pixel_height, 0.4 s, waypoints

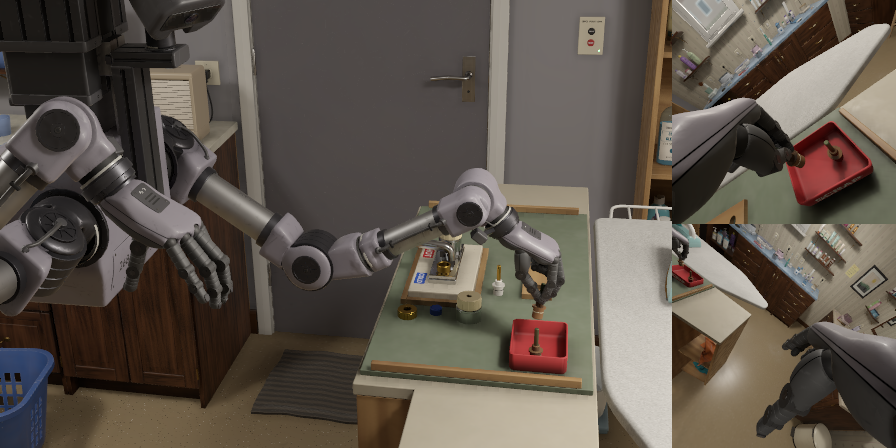R -211 510 1012, 0 100 0, 98 0 -21, 96, tips 15 -12 123, 26 105 124, 5 106 125, -16 106 122, -40 102 103. L 333 808 1511, 7 100 -1, -97 7 23, 0, tips 15 -47 121, 21 -52 125, 5 -58 127, -12 -43 56, -28 -40 51. Base. Camera 927, -2 40 92, 100 4 0

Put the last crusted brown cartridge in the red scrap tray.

R175285416500500500500 L540304103500500499500t505471482i498520490m500524486r500501501l500500500 B500500500
